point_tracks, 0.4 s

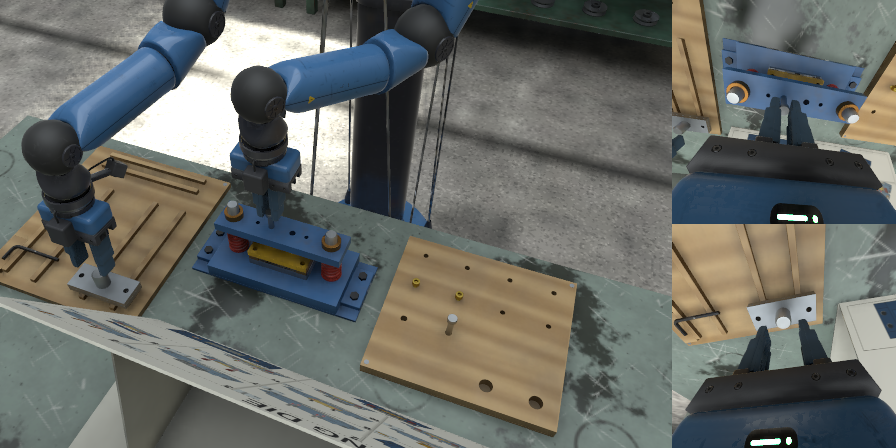R -390 59 958, -4 73 69, 93 27 -23, 41. L -106 -25 963, -2 66 75, 94 28 -22, 14. Base. Camera 842, 1 -66 -75
0: (72.1, 203.9, 0.876)
1: (76.0, 254.6, 0.965)
2: (107.9, 265.3, 0.951)
10: (263.9, 151.7, 0.872)
11: (279.1, 210.3, 0.959)
12: (259.6, 204.5, 0.967)
base: (0.000, 0.000, 0.000)

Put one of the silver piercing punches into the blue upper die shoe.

10: (264.9, 157.0, 0.880)
11: (275.8, 213.4, 0.968)
12: (264.6, 210.1, 0.973)
